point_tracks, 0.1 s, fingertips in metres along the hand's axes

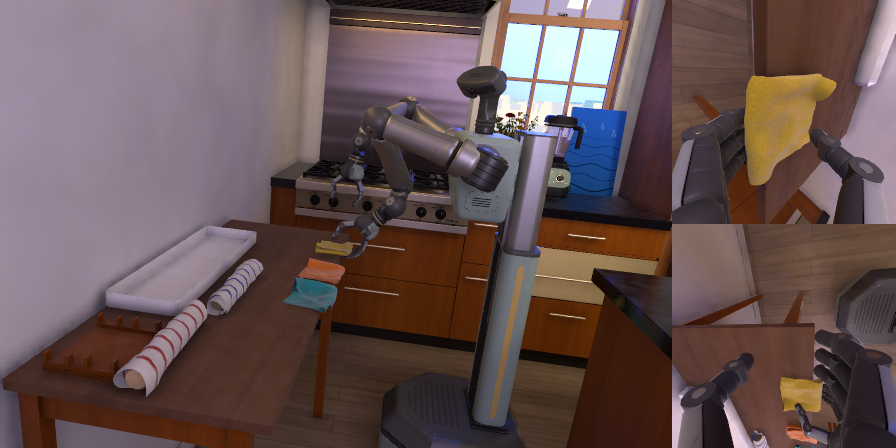R 34 -101 1919, -29 94 20, 95 30 -7, 70, tips 0 -45 145, 23 43 146, 0 43 146, -23 43 147. L 24 73 1717, -77 58 28, -62 -77 -11, 60, tips 0 40 145, 23 -38 147, 0 -38 147, -23 -38 146. Base. Camera 545, 8 -96 -27
0: (352.2, 168.8, 1.895)
1: (332.7, 194.3, 1.923)
2: (354.2, 201.1, 1.916)
3 thumb: (0.000, -0.045, 0.145)
4 index: (0.023, 0.043, 0.146)
5 middle: (0.000, 0.043, 0.146)
6 ring: (-0.023, 0.043, 0.147)
10: (368.1, 224.1, 1.684)
11: (334.6, 234.9, 1.713)
12: (348.6, 252.1, 1.722)
13 thumb: (0.000, 0.040, 0.145)
14 index: (0.023, -0.038, 0.147)
15 middle: (0.000, -0.038, 0.147)
16 ring: (-0.023, -0.038, 0.146)
base: (0.000, 0.000, 0.000)

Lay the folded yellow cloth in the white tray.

3 thumb: (0.000, -0.044, 0.145)
10: (368.3, 224.3, 1.685)
11: (335.2, 235.4, 1.714)
12: (348.6, 252.0, 1.722)
13 thumb: (0.000, 0.037, 0.145)
14 index: (0.023, -0.036, 0.147)
15 middle: (0.000, -0.035, 0.147)
16 ring: (-0.023, -0.036, 0.146)
